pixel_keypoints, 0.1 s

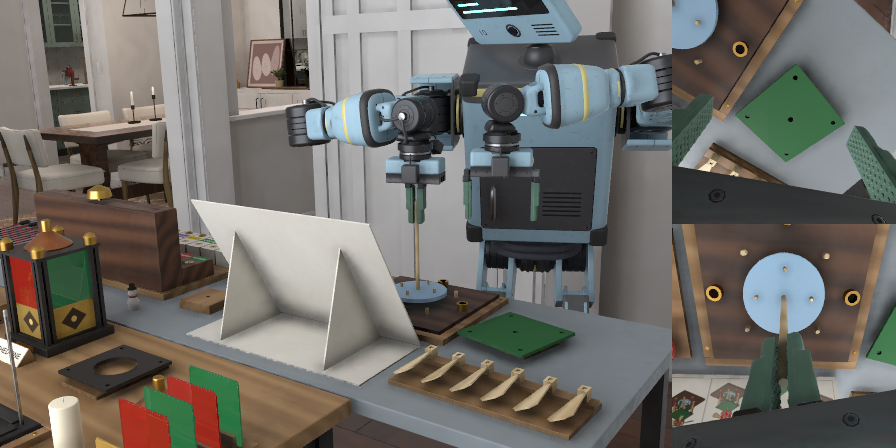R 164 -14 1532, 4 97 24, 92 5 -39, 7. L 313 -21 1431, 4 97 24, 96 3 -27, 110. Base. Camera 551, -4 -97 -24

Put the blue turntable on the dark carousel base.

R578405501574492500583493502 L663389500
